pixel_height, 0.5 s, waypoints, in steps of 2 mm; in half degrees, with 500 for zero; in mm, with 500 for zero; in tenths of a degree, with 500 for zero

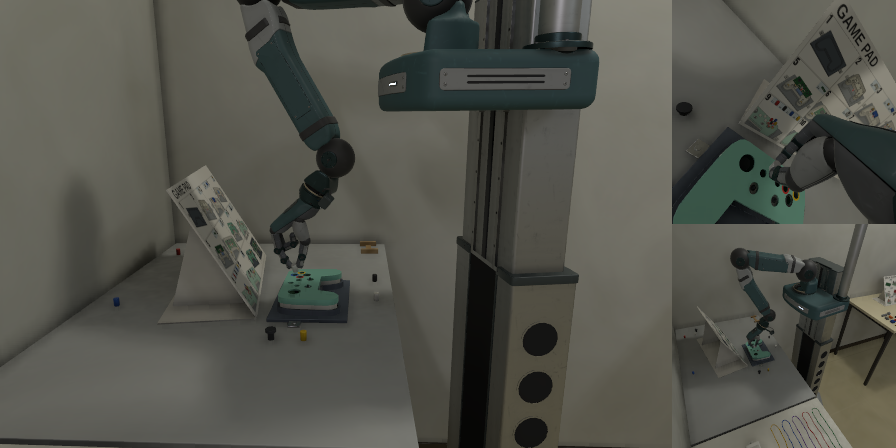R -90 303 940, 12 99 7, -97 10 21, 0, tips 15 37 124, 16 58 125, 7 44 63. Base. Camera 1178, 0 23 97, 100 1 0

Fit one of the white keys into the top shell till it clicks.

R295269429498512513500t501509497i501491497m500500500 B500500500
